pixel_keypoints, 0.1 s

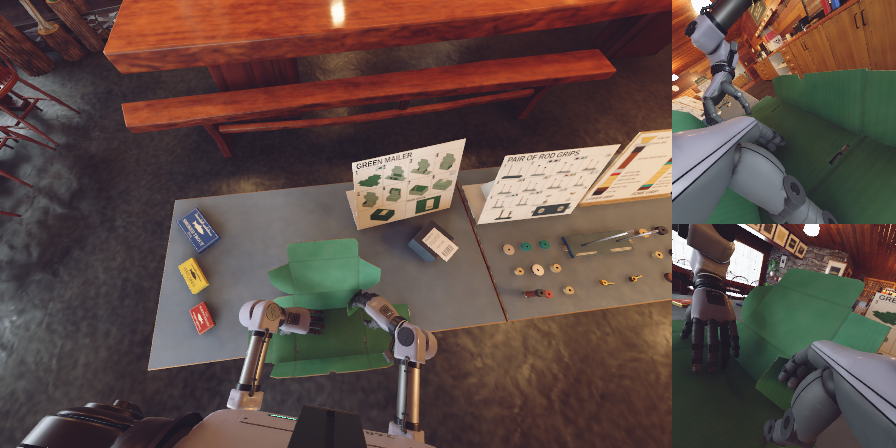R 89 310 778, -39 38 84, -50 -85 15, 50, tips 15 15 124, 23 80 125, 5 79 125, -14 79 122, -35 80 109. L -112 369 804, 11 44 89, -98 -8 16, 96, tips 46 29 112, 26 -105 125, 5 -108 125, -16 -106 122, -40 -102 103. Base. Head 8 68. Camera 1693, 0 -37 -93

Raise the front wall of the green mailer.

R551630484539652480525621486t500500500i500501500m500501500r500500500l500501500 L460651509453649506484656509t498497502i500499500m500514503r500500500l500499500 B500500500 E499500
